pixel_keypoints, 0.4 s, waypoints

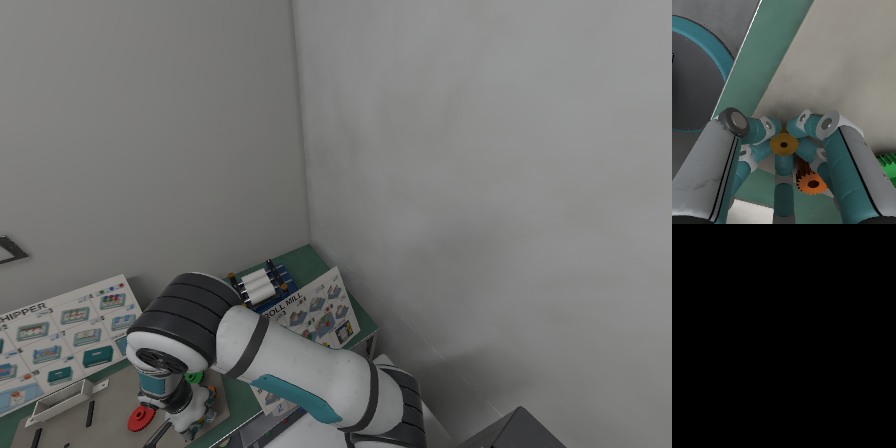R -406 580 675, 0 80 60, -17 -59 79, 19, tips 0 -18 145, 17 -5 146, 10 15 146, -10 14 146, -16 -6 146. Base. Camera 905, 0 -80 -60

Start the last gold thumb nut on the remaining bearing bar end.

R345762477361790488364774471t500511494i484504490m489484489r509488492l517507490 B500500500
